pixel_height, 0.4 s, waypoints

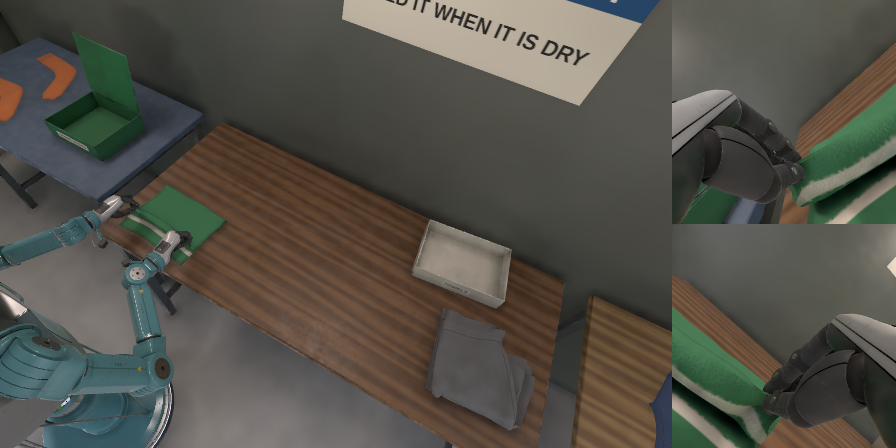R -414 1106 675, 30 77 56, 36 -63 68, 0, tips 15 39 124, 21 50 126, 4 49 126. L -628 1107 803, 29 78 56, -37 63 -68, 0, tips 18 -44 122, 21 -58 126, 3 -51 123. Base. Camera 1166, 8 81 57, 100 -10 0

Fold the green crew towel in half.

R181248036505500497500t505539478i497473485m501486492 L129215036506500497500t503468481i498528486m502508495 B500500500
